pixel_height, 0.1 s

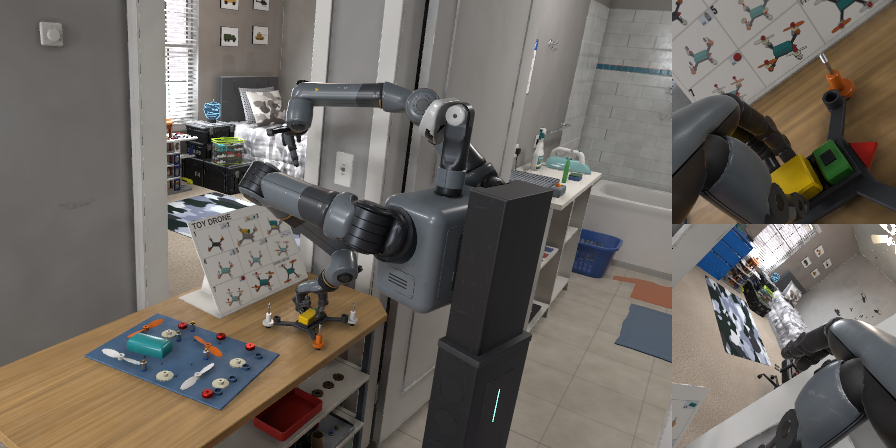R -109 357 1726, 11 90 41, -30 -37 88, 96, tips 17 -13 122, 29 106 123, 6 107 125, -18 107 121. L -10 776 1463, -2 100 7, 84 6 -55, 28, tips 18 -23 124, 25 -68 125, 6 -67 124, -14 -43 56. Base. Camera 828, 3 32 95, 100 -8 0

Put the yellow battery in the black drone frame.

R291151470t500500500i500500500m500500500r500500500 L309312048494500498485t504473492i499516495m500512495r500500500 B500500500
